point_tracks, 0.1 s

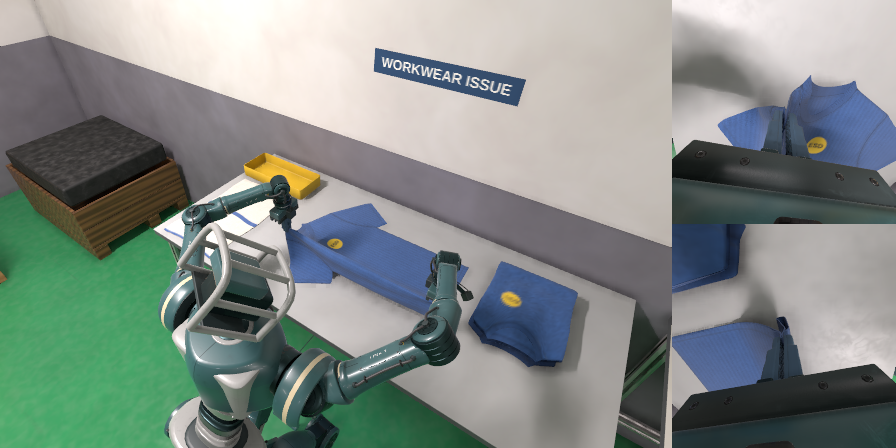R 322 256 1231, 4 71 70, -57 59 -57, 3. L -190 14 1501, 3 71 70, 57 -59 57, 7. Base. Camera 1923, 0 -75 -66
0: (441.7, 280.3, 1.146)
1: (437.3, 300.4, 1.237)
2: (434.2, 305.6, 1.224)
10: (282.3, 203.6, 1.418)
11: (288.5, 224.7, 1.509)
12: (284.0, 228.7, 1.494)
base: (0.000, 0.000, 0.000)

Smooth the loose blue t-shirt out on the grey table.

0: (442.7, 275.7, 1.124)
1: (438.6, 295.7, 1.216)
2: (435.7, 300.5, 1.205)
10: (280.1, 198.7, 1.395)
11: (287.5, 219.4, 1.489)
12: (282.9, 223.8, 1.474)
